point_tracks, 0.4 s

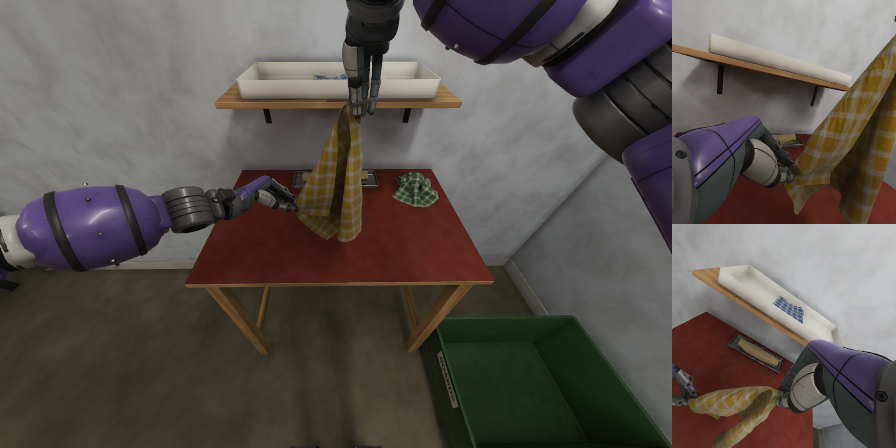R 34 -202 388, 0 70 71, 9 -71 70, 0, tips 12 39 125, 17 51 125, 3 50 126, -13 47 122. L -107 -48 555, 75 36 56, 0 84 -54, 0, tips 14 -40 125, 22 -52 126, 3 -49 126, -12 -47 122. Base. Head 0 46. Camera 582, 0 -70 -72
0: (360.2, 11.3, 0.303)
1: (354.2, 108.5, 0.381)
2: (354.6, 104.5, 0.395)
3: (0.012, 0.039, 0.125)
4: (0.017, 0.051, 0.125)
5: (0.003, 0.050, 0.126)
6: (-0.013, 0.047, 0.122)
10: (244.7, 180.9, 0.488)
11: (291.3, 206.7, 0.549)
12: (292.2, 200.3, 0.560)
13: (0.014, -0.040, 0.125)
14: (0.022, -0.052, 0.126)
15: (0.003, -0.049, 0.126)
16: (-0.012, -0.047, 0.122)
base: (0.000, 0.000, 0.000)
head: (-0.001, 0.799)

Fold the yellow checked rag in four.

0: (363.1, 44.4, 0.297)
1: (356.9, 135.2, 0.379)
2: (356.9, 129.7, 0.392)
3: (0.017, 0.064, 0.115)
4: (0.020, 0.034, 0.119)
5: (0.004, 0.043, 0.123)
10: (226.8, 177.6, 0.449)
11: (273.0, 210.1, 0.524)
12: (274.3, 203.3, 0.535)
13: (0.018, -0.064, 0.115)
14: (0.020, -0.037, 0.119)
15: (0.004, -0.041, 0.122)
